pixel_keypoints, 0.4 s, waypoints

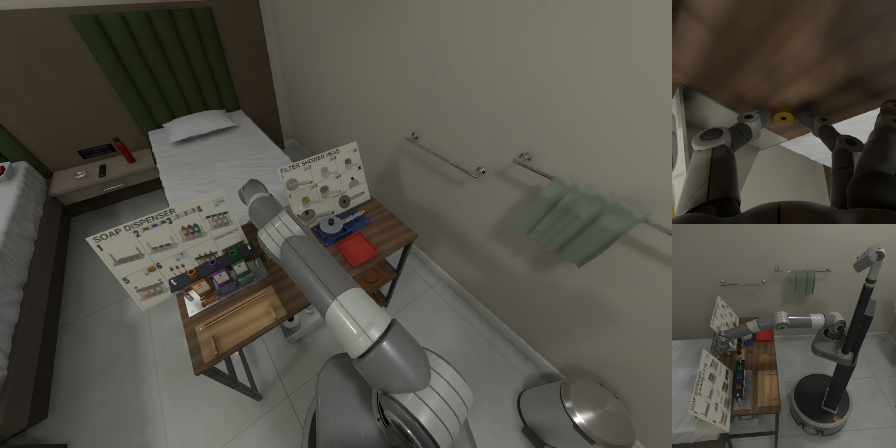R -278 -17 1109, 7 34 94, -98 -14 12, 38, tips 0 -32 176, 30 123 159, 0 29 178, -30 125 157. Base. Camera 823, 0 -68 -74

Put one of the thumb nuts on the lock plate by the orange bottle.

R432478502446494502437492501t500505500i500501498m500496500r500499500 B500500500
